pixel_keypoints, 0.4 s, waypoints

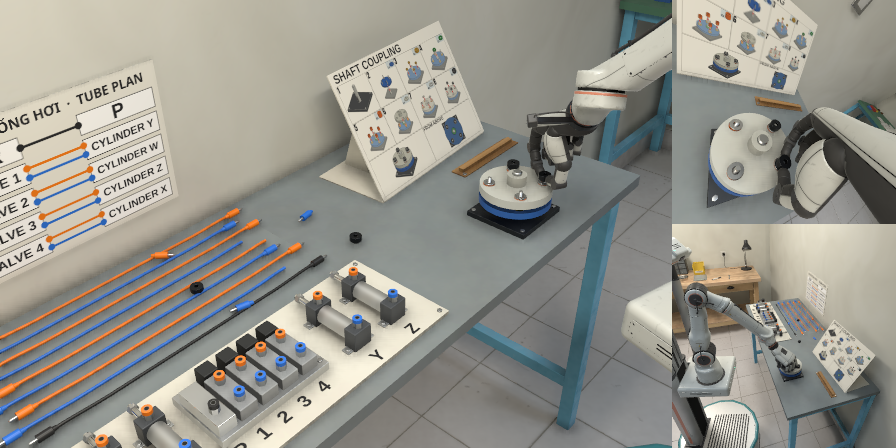R 435 -90 1533, 4 83 56, -11 -55 83, 8, tips 20 44 155, 29 85 156, 9 63 99, -14 59 88, -31 57 79. Base. Camera 880, -4 -83 -56

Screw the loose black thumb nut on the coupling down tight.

R714357500709440498704428502t505495499i497504499m500500499r500500499l500500500 B500500500
